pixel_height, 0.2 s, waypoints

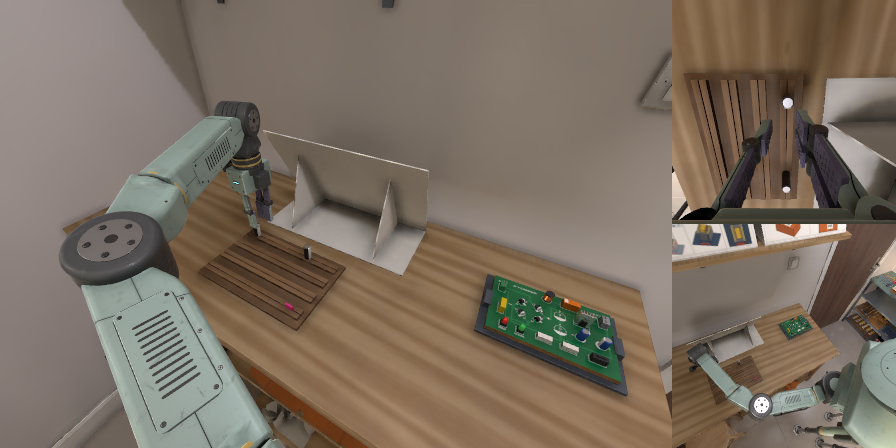R -195 449 595, 1 100 0, 52 0 85, 29. Base. Camera 539, 0 62 78, 100 0 0

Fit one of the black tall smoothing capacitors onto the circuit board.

R253215080501500501500 B500500500
